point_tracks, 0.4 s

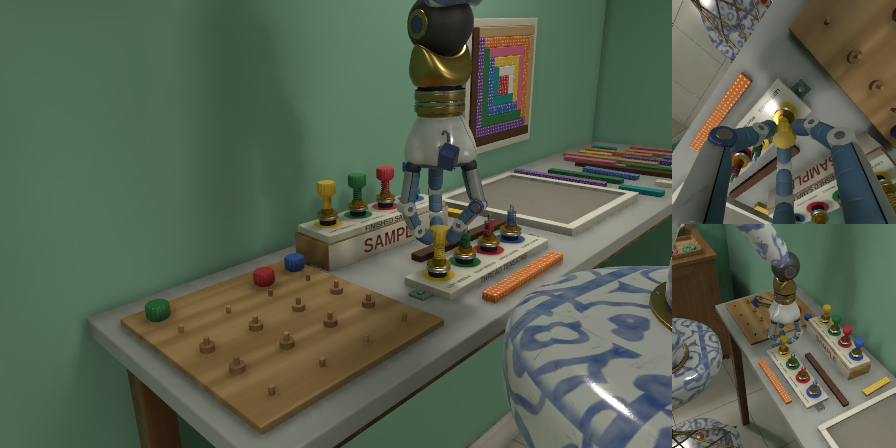R 132 9 717, 5 95 31, -83 -13 54, 19, tips 0 -18 145, 16 8 146, -15 9 146. Base. Camera 314, -4 -95 -32
0: (438.5, 137.0, 0.680)
1: (452.5, 232.6, 0.706)
2: (423.8, 228.3, 0.728)
3: (0.000, -0.018, 0.145)
4: (0.016, 0.008, 0.146)
5: (-0.015, 0.009, 0.146)
base: (0.000, 0.000, 0.000)

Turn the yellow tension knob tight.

0: (439.6, 135.5, 0.679)
1: (441.2, 232.1, 0.705)
2: (436.3, 226.0, 0.728)
3: (0.000, 0.000, 0.136)
4: (-0.009, -0.003, 0.130)
5: (0.008, -0.005, 0.130)
